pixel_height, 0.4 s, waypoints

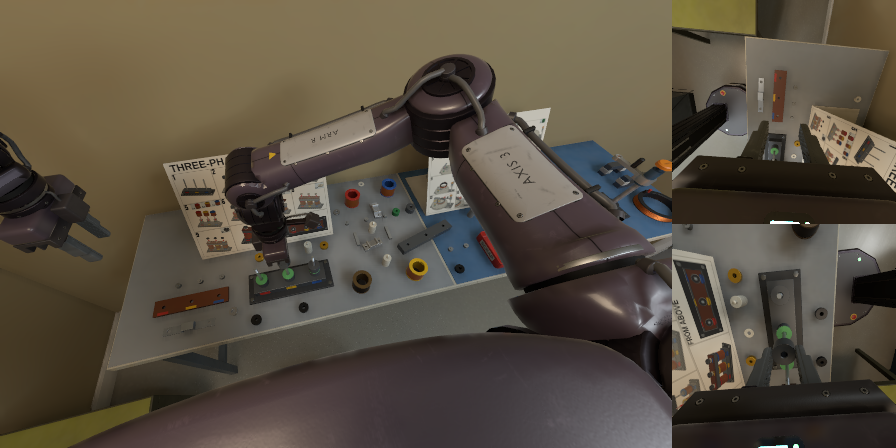R -132 557 284, 0 100 0, 23 0 -97, 31. L -439 397 230, 0 100 0, -22 0 97, 41. Base. Camera 710, 0 82 57, 100 0 0

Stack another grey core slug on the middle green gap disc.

R283262124500500500490 L095243313 B500500500
